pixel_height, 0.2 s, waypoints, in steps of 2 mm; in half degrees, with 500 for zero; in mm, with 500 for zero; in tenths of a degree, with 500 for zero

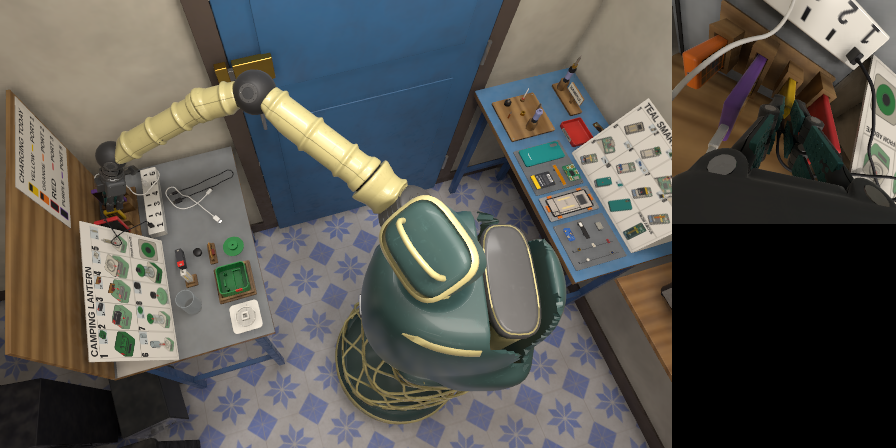R -750 1356 689, -35 91 -21, 52 0 -86, 11. Base. Camera 2322, -1 91 41, 100 1 0

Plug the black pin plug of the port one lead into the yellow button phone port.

R114204478502500498489 B500500500
